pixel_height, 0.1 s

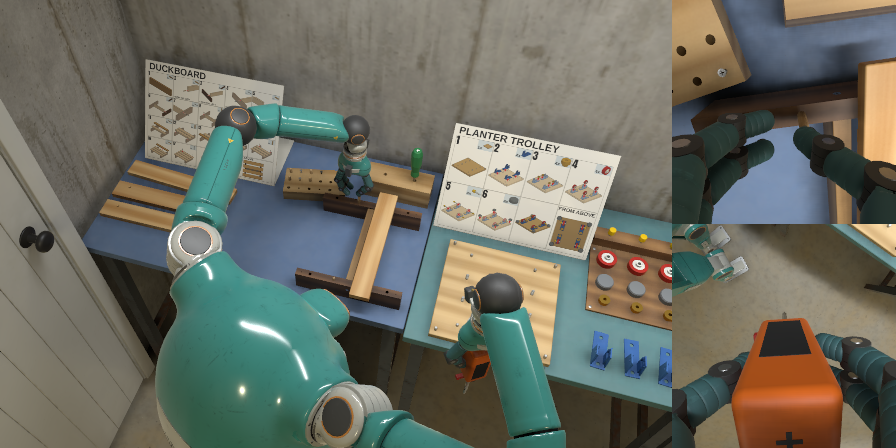R 245 1091 487, 2 100 1, 96 -2 27, 35, tips 0 -25 144, 12 27 146, -12 28 146. L 40 1375 1112, 0 100 0, 89 0 -45, 13, tips 0 15 145, 12 -15 146, -12 -14 147. Base. Camera 1483, -1 81 59, 100 1 0

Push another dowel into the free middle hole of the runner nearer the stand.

R474358393500500500485t500534484i500470489m500469488 L353191099500500500501t500499500i500501500m500501499 B500500500
